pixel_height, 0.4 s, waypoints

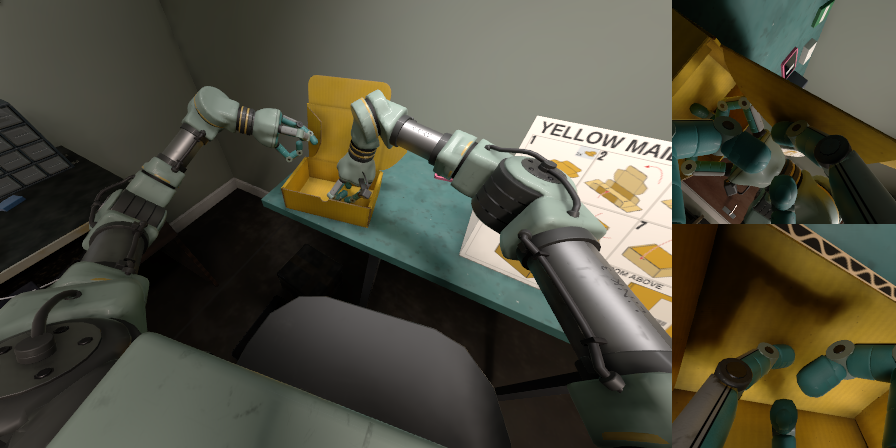R 32 426 464, -16 98 9, -92 -18 35, 10, tips 0 1 146, 16 9 108, -17 9 108. L -61 302 555, 91 38 15, 4 -44 90, 11, tips 0 -3 145, 16 -10 108, -16 -10 108. Base. Head 17 49. Camera 441, 0 75 66, 100 0 0

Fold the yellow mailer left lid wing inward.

R347200006499500499513t500479509i499499500m500500500 L275142143486494520499t500504502i500500500m500501501 B500500500
